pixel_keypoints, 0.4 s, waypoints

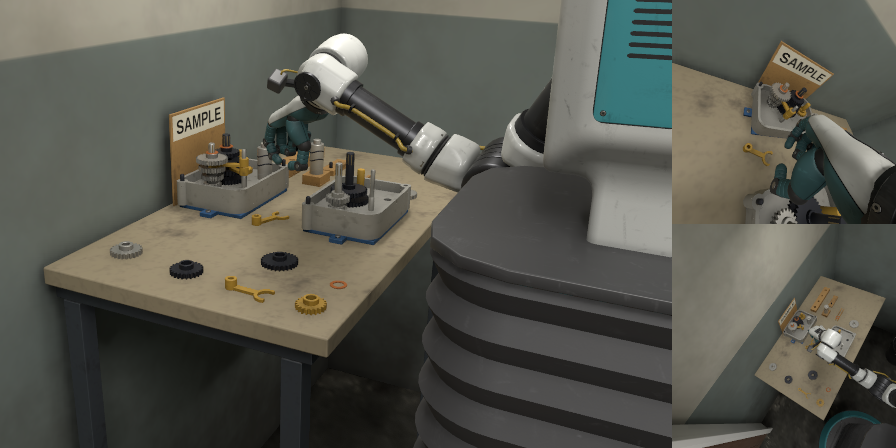R -85 -93 1242, -6 94 35, -63 -31 71, 14, tips 17 27 106, 17 68 108, 6 43 74, -10 40 66, -21 39 59. Base. Camera 1261, 4 -93 -36

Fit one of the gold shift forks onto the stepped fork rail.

R438344503437452500435442509t500500500i500500500m500500500r500500500l500500500 B500500500
